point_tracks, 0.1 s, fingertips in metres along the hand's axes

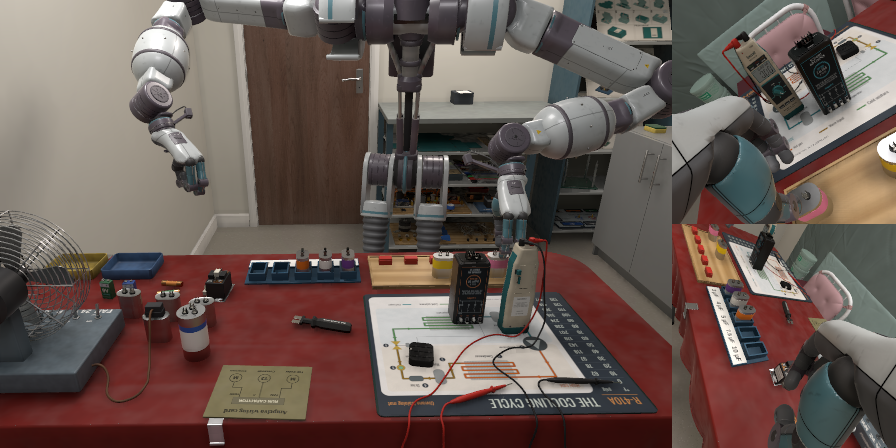R -375 -78 1224, 0 92 38, 70 27 -66, 10, tips 24 37 133, 26 80 136, 8 54 93. L 407 53 1141, 1 92 40, -2 -40 92, 38, tips 21 -29 153, 34 -88 155, 9 -87 155. Base. Camera 600, -1 -92 -39
0: (185.0, 147.3, 1.178)
1: (187.9, 191.5, 1.234)
2: (193.6, 194.1, 1.214)
3 thumb: (0.024, 0.037, 0.133)
4 index: (0.026, 0.080, 0.136)
5 middle: (0.008, 0.054, 0.093)
10: (510.2, 198.4, 1.093)
11: (499.1, 239.6, 1.168)
12: (507.4, 250.3, 1.114)
13 thumb: (0.021, -0.029, 0.153)
14 index: (0.034, -0.088, 0.155)
15 middle: (0.009, -0.087, 0.155)
base: (0.000, 0.000, 0.000)

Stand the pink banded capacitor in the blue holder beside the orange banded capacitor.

0: (185.0, 147.4, 1.178)
1: (187.9, 191.6, 1.234)
2: (193.6, 194.2, 1.214)
4 index: (0.026, 0.079, 0.136)
5 middle: (0.008, 0.054, 0.092)
10: (506.4, 204.3, 1.114)
11: (495.3, 244.0, 1.192)
12: (504.3, 255.7, 1.133)
13 thumb: (0.021, -0.026, 0.153)
14 index: (0.034, -0.090, 0.155)
15 middle: (0.009, -0.089, 0.155)
